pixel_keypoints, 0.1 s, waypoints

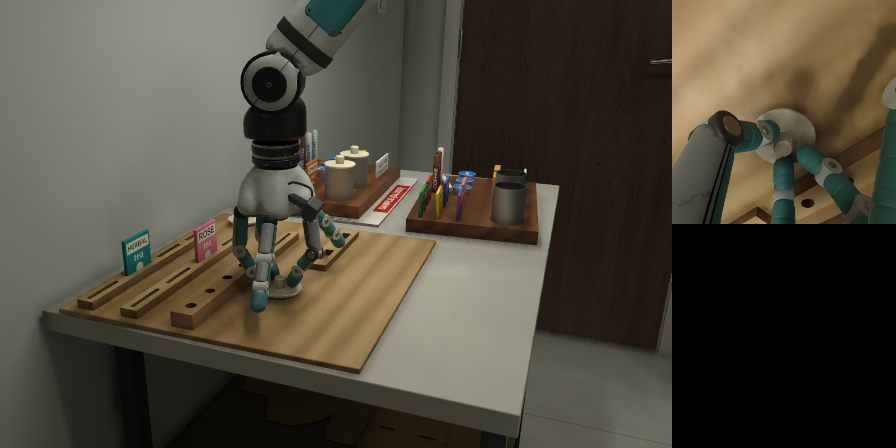R -76 66 839, -1 94 33, -91 -14 39, 22, tips 0 -19 146, 113 -37 129, 11 16 147, -11 15 147, -112 -36 129. Base. Camera 1174, 1 -95 -33

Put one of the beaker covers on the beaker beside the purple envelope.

R441444501454578502431571499t500504500i501500500m498496499r503496499l500500500 B500501500
